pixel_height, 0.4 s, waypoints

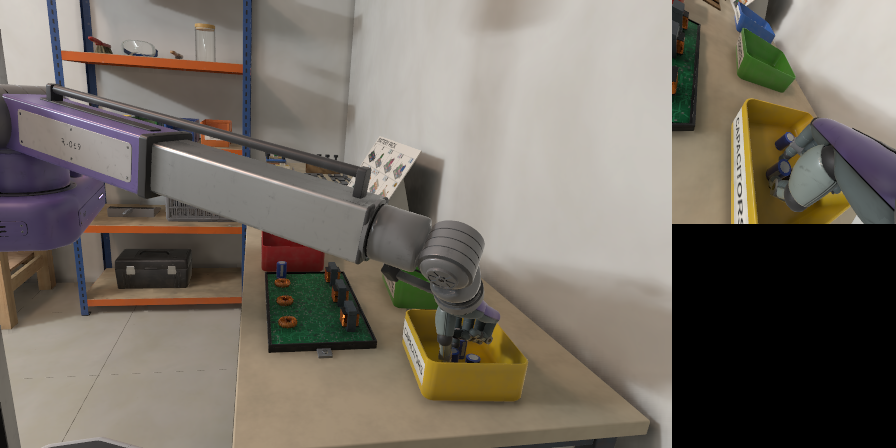R 205 379 604, 0 100 0, 59 0 81, 4, tips 15 30 122, 16 65 123, 7 32 70, -7 29 65, -17 31 57. Base. Camera 417, 2 28 96, 100 -6 0

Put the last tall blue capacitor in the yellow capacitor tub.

R437317086500489500512t500492501i499507500m500501508r499502509l500500506 B500500500
